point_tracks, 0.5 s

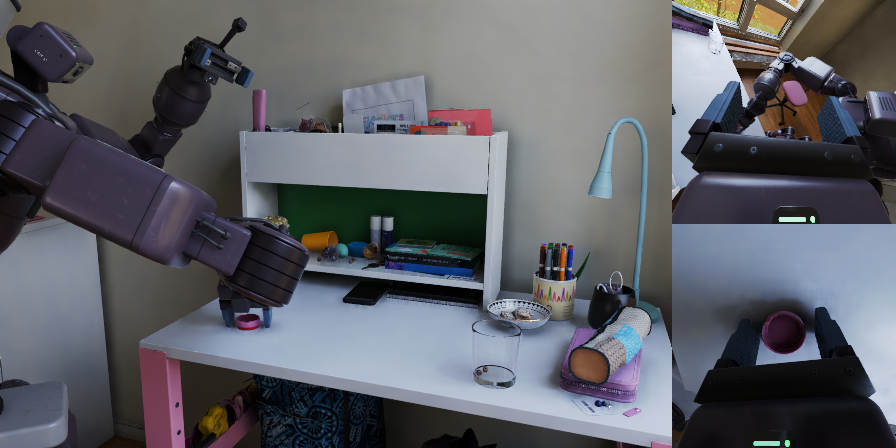R -181 194 1271, 4 82 58, 100 0 -7, 69. L -236 -335 1316, 45 38 -81, -76 -31 -57, 94. Camera 1152, -1 -98 -21
0: (240.6, 271.9, 1.202)
1: (226.7, 316.0, 1.274)
2: (269.3, 316.7, 1.268)
10: (209.5, 57.7, 1.413)
11: (201.7, 54.6, 1.284)
12: (247.7, 78.5, 1.348)

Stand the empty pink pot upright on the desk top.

0: (235.8, 239.8, 1.168)
1: (216.0, 287.0, 1.241)
2: (271.8, 287.5, 1.233)
10: (209.4, 57.6, 1.413)
11: (201.6, 54.5, 1.284)
12: (247.6, 78.4, 1.349)
